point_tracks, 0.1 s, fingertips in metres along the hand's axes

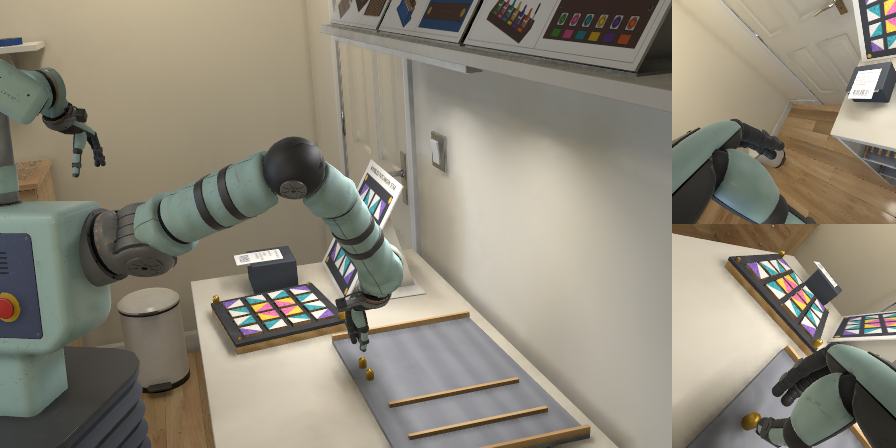R 44 221 1509, 7 95 29, -34 -25 91, 23, tips 13 21 104, 17 57 105, 3 57 105. L -518 -119 1684, 7 95 29, -24 30 -92, 81, tips 13 10 103, 18 -89 104, 3 -90 105. Base. Camera 717, -8 -95 -29
0: (354.5, 281.1, 1.473)
1: (362.7, 345.2, 1.489)
2: (354.4, 336.3, 1.528)
3 thumb: (0.013, 0.021, 0.104)
4 index: (0.017, 0.057, 0.105)
5 middle: (0.003, 0.057, 0.105)
10: (78.1, 109.0, 1.649)
11: (74.8, 171.7, 1.637)
12: (99.8, 160.6, 1.730)
13 thumb: (0.013, 0.010, 0.103)
14 index: (0.018, -0.089, 0.104)
15 middle: (0.003, -0.090, 0.105)
base: (0.000, 0.000, 0.000)

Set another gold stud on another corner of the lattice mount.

0: (354.9, 281.4, 1.472)
1: (363.4, 345.5, 1.487)
2: (355.1, 336.7, 1.526)
10: (78.1, 109.0, 1.650)
11: (74.8, 171.7, 1.638)
12: (99.8, 160.6, 1.731)
